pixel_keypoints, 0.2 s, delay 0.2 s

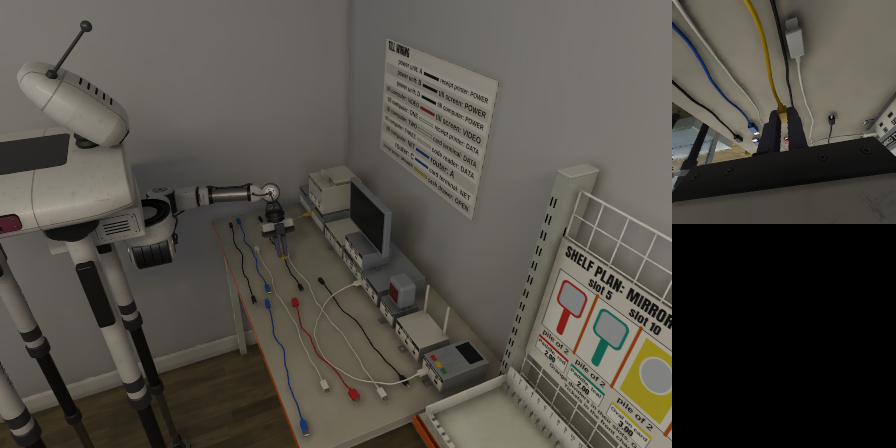R -192 106 1642, 17 97 17, 92 -22 33, 11. Base. Camera 1850, 0 -84 -55

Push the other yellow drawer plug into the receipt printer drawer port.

R436476522444523526448520527
